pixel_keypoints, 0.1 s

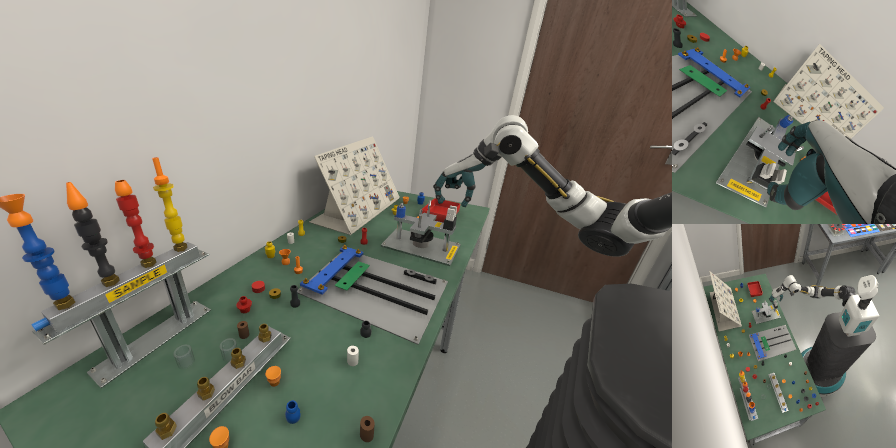R 337 -68 869, 2 90 44, -83 -23 52, 48, tips 15 15 124, 24 78 125, 6 78 125, -10 40 67, -21 39 60. Base. Camera 510, -1 -90 -44

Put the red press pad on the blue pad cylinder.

R623401497627466500606460495t500500500i500500500m500500500r500500500l500500500 B509505517
